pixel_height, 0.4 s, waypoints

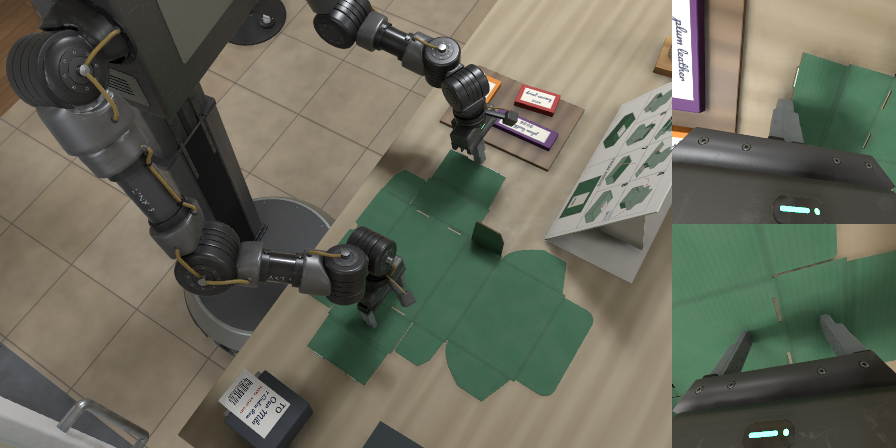R 1 1249 490, 12 99 -8, -59 0 -81, 96. L 224 1222 819, 23 96 -16, -59 0 -81, 0. Base. Camera 1265, -7 88 48, 100 8 0

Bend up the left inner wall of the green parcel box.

R384303002500500500501 L470164075499500501500 B500500500
